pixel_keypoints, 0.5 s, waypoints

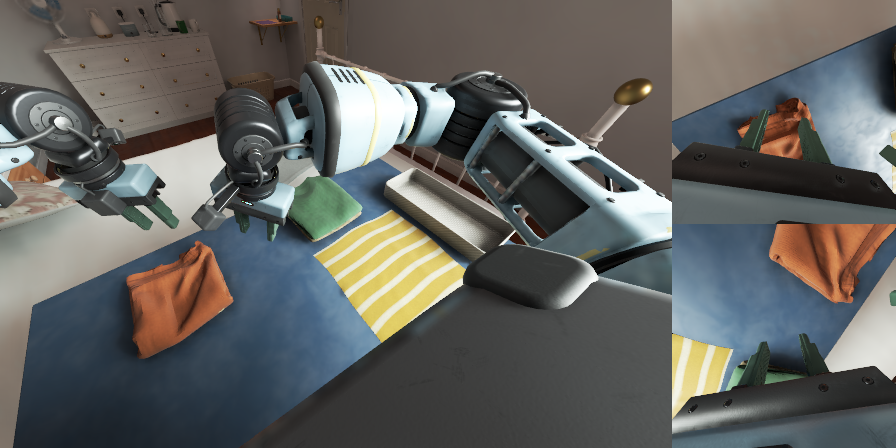R -148 11 425, -22 56 79, -95 -31 -5, 42. L -344 -4 433, 4 58 82, 100 -6 -1, 42. Base. Head -31 49. Camera 1230, 0 -66 -75

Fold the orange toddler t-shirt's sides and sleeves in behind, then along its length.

R404506383427544453389552402 L294425535350494531315510480 B500500500 E501500
